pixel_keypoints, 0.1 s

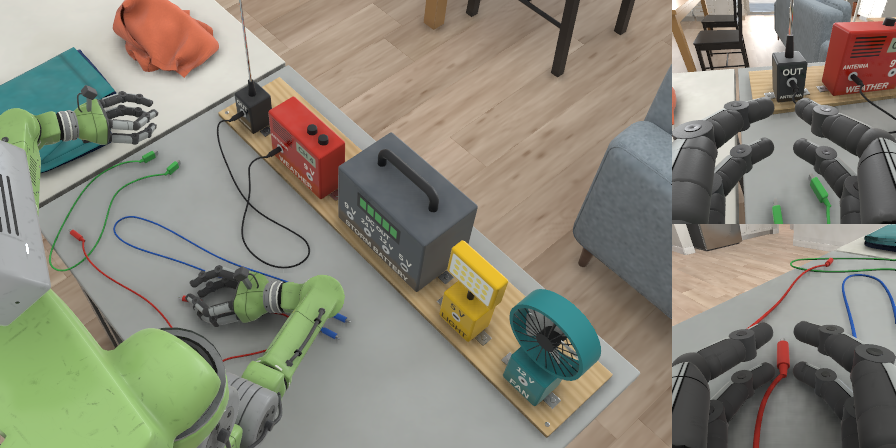R -266 138 1491, -95 1 33, 18 -81 55, 15, tips 18 -15 146, 18 16 147, -18 15 147, -18 -16 147. L -393 -227 1610, 86 -20 47, 45 73 -51, 15, tips 18 16 147, 18 -16 147, -18 -16 146, -18 16 147. Base. Camera 1331, 0 -57 -82

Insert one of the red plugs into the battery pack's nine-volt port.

R419608501360616502365596500t500503500i500496500m500496500r500504500 L255348500316346499310327501t500500500i500500500m500500500r500500500 B500500500
